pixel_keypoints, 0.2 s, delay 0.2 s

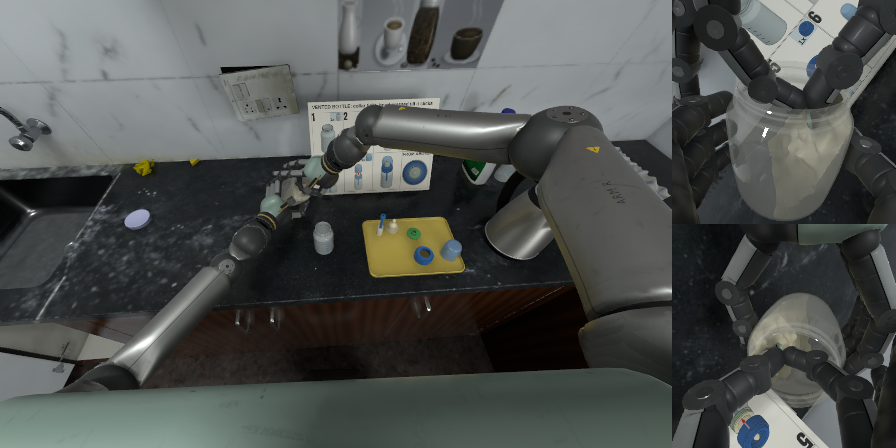R -95 -104 742, -55 30 78, -74 -60 -29, 0, tips 0 -8 144, 23 89 140, 0 6 146, -23 78 145. L -126 -104 772, 37 -64 68, 60 72 35, 77, tips 0 51 145, 23 -44 146, 0 -44 146, -23 -44 146. Base. Head -2 54. Camera 676, 0 -59 -81

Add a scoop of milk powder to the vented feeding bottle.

R495419491473446488468440485t500518491i500500500m500473483r500500500 L437483499466463496450432503t500480499i500510499m500509499r500510499 B500500500
